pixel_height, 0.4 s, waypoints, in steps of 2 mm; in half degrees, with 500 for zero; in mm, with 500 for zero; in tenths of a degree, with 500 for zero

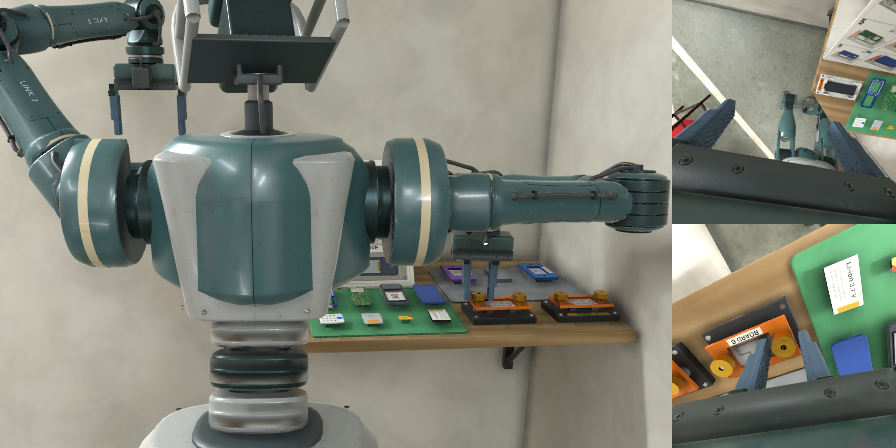R 279 412 1142, 0 100 0, -100 0 9, 34. L -356 105 1205, 0 100 0, 100 0 4, 110. Base. Camera 1312, 0 23 97, 100 -1 0

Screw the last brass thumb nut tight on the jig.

R478292450500396500500 L149128603 B500500500
